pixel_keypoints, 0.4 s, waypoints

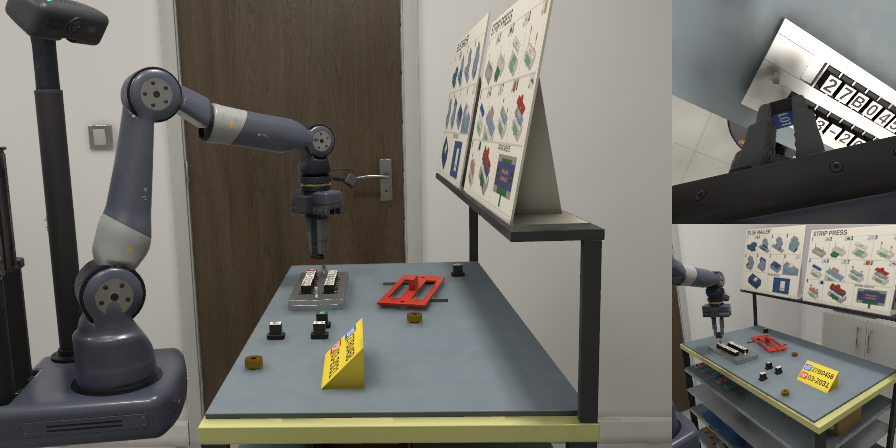R -38 49 1396, 3 99 14, 69 8 -72, 18. Base. Camera 342, -4 -99 -15

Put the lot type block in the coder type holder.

R490451491485536484499537498 B500500500
